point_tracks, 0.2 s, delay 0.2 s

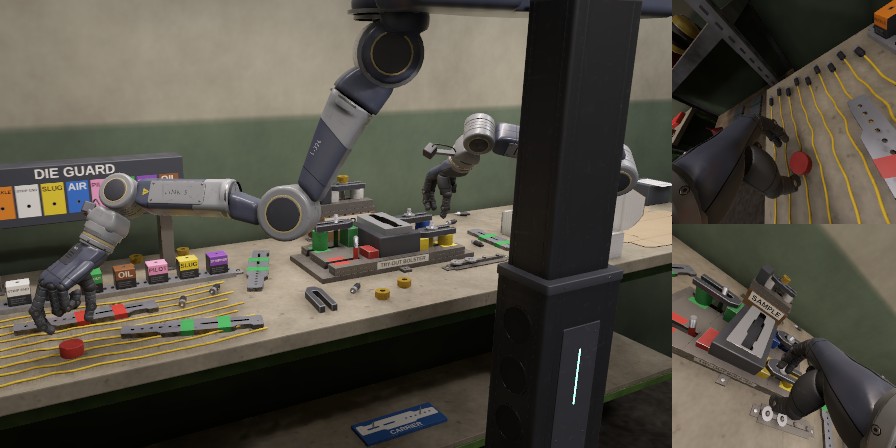R 243 -37 1481, -4 93 35, -36 -34 87, 41, tips 14 19 124, 23 75 125, 6 74 126, -10 40 66, -22 39 60. L -467 167 1071, -1 96 27, 74 -17 65, 52, tips 15 -13 124, 23 -80 125, 6 -80 126, -10 -40 66, -21 -39 60. Base. Camera 518, 1 -96 -27
0: (440.9, 159.4, 1.438)
1: (442.4, 211.8, 1.454)
2: (429.6, 203.7, 1.507)
3: (0.014, 0.019, 0.124)
4: (0.023, 0.075, 0.125)
5: (0.006, 0.074, 0.126)
6: (-0.010, 0.040, 0.066)
7: (-0.022, 0.039, 0.060)
10: (59.6, 253.4, 1.039)
11: (88.1, 313.2, 1.094)
12: (45.8, 324.6, 1.047)
13: (0.015, -0.013, 0.124)
14: (0.023, -0.080, 0.125)
15: (0.006, -0.080, 0.126)
16: (-0.010, -0.040, 0.066)
17: (-0.021, -0.039, 0.060)
base: (0.000, 0.000, 0.000)

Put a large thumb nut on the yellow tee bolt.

0: (421.0, 188.0, 1.392)
1: (423.4, 242.2, 1.401)
2: (412.9, 233.8, 1.457)
3: (0.015, 0.018, 0.124)
5: (0.006, 0.075, 0.125)
7: (-0.021, 0.039, 0.060)
10: (60.0, 255.1, 1.039)
11: (88.5, 314.8, 1.095)
12: (46.0, 326.3, 1.047)
14: (0.023, -0.081, 0.125)
15: (0.006, -0.080, 0.125)
16: (-0.010, -0.041, 0.066)
17: (-0.021, -0.039, 0.059)
